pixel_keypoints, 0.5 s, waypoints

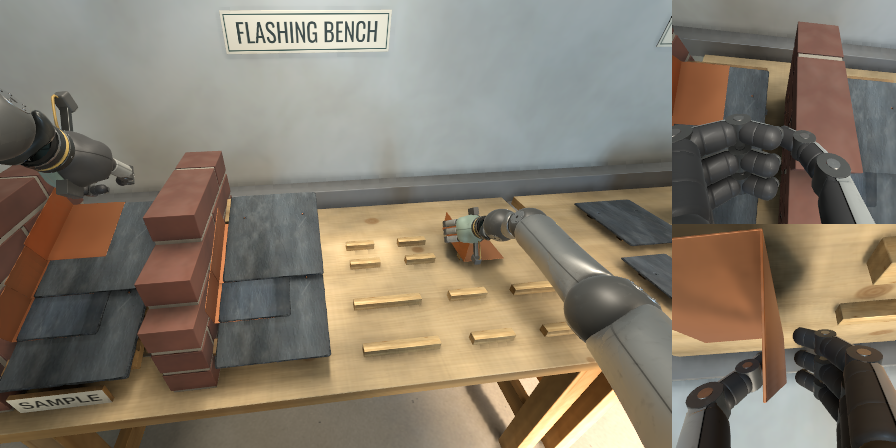R 369 23 982, -9 9 99, -99 6 -10, 19, tips 0 -19 145, 23 17 146, 0 17 147, -23 17 147. L -377 -78 556, -8 11 99, 99 -9 9, 0, tips 0 0 145, 23 -11 108, 0 -11 108, -23 -11 108. Base. Head -10 35. Camera 666, 0 -81 -58

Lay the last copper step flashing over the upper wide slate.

R638505501622509500615510502t500508500i500493500m500490500r500490500 L233400498292432499277433498t500500500i500500501m500500500r500500501 B499500500 E500500
